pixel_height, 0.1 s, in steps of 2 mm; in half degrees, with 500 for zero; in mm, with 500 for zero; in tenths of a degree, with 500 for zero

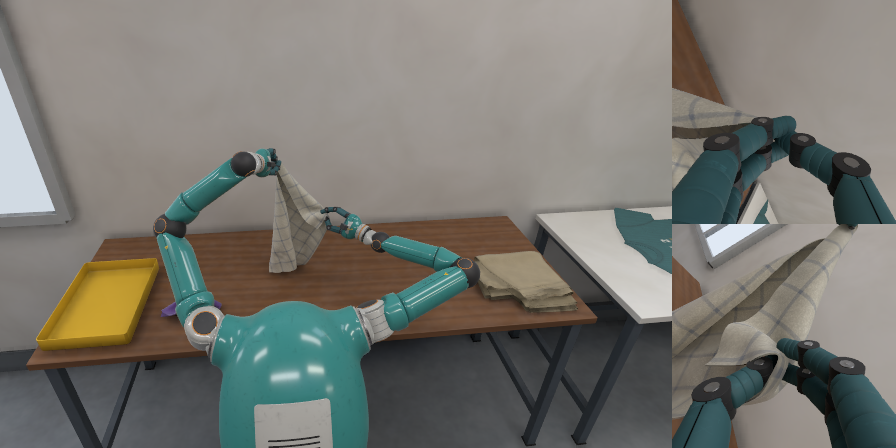R -38 786 1369, -82 -17 55, 38 -88 29, 0, tips 0 -6 145, 12 2 147, -12 1 146. L -207 590 1378, 26 36 90, 10 -93 35, 0, tips 0 1 143, 12 2 144, -12 0 145. Base. Camera 1877, 0 52 85, 100 0 0

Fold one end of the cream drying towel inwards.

R327206559485498503501t500525484i500479488m500480488 L269161644499502501500t500480487i500514491m500517490 B500500500
